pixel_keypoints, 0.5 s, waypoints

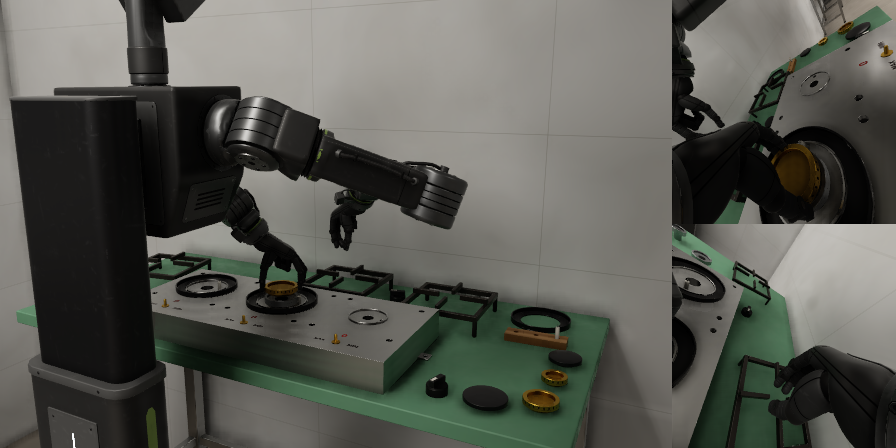R 15 47 1442, 1 97 23, -53 -19 83, 15, tips 12 26 105, 20 53 105, 5 53 105, -8 34 55, -18 33 50. L -115 130 1329, 1 98 22, -98 6 -19, 65, tips 13 2 105, 19 -76 105, 5 -75 105, -9 -36 47, -19 -36 42. Base. Camera 521, -1 -97 -22

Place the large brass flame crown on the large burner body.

R505453500511531498501526502t500500500i500500500m500500500l500500500 L444518502430600503462597501t499477500i500513500m500513499r500500500l500500500 B500500500
